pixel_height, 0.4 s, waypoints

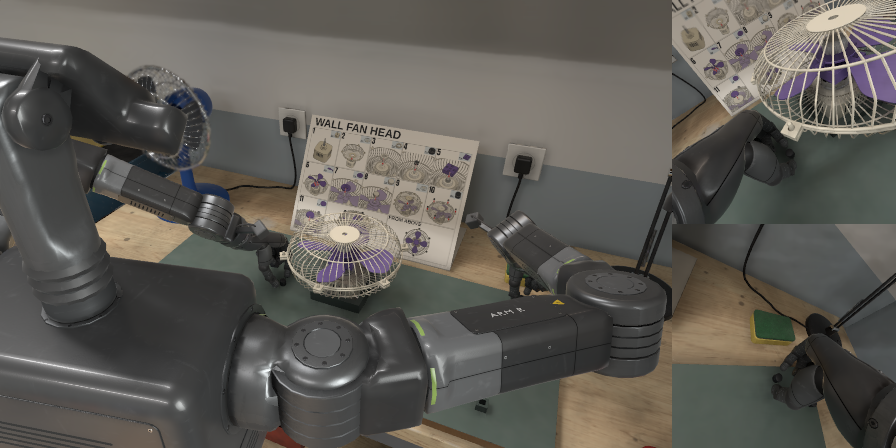R 379 673 754, 0 100 0, 81 0 59, 13, tips 15 27 124, 15 66 125, 7 44 75, -9 40 66, -21 39 59. L -123 673 811, 21 97 -15, -56 0 -83, 13, tips 15 -27 124, 15 -66 126, 7 -43 74, -10 -40 66, -22 -39 59. Base. Camera 714, 0 55 83, 100 1 0

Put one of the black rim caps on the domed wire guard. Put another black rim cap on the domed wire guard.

R520295034499500500500t500501500i499500500m500500500r500500500l500500499 L281279034500502500500t500500500i500500500m500500500r500500500l500500500 B500500500
